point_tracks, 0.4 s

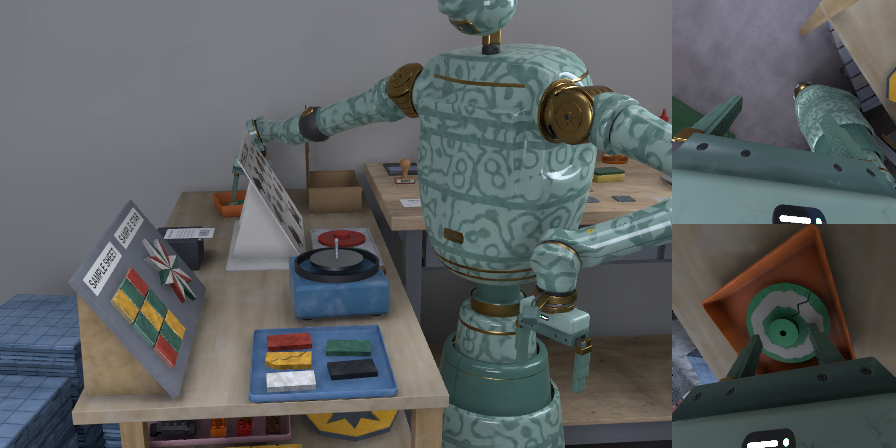R -271 -82 2279, -22 91 34, 97 18 13, 64. L 365 252 1291, 1 96 29, -58 -23 78, 110. Base. Camera 622, -1 -96 -29
0: (252.6, 158.4, 2.238)
1: (231.6, 193.2, 2.273)
2: (259.2, 198.5, 2.285)
10: (553.3, 305.3, 1.256)
11: (518.9, 356.0, 1.341)
12: (579.8, 385.2, 1.240)
base: (0.000, 0.000, 0.000)

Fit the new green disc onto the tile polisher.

0: (252.6, 154.5, 2.235)
1: (231.5, 189.4, 2.270)
2: (259.2, 194.7, 2.282)
10: (553.3, 305.4, 1.256)
11: (518.9, 356.1, 1.342)
12: (579.8, 385.3, 1.240)
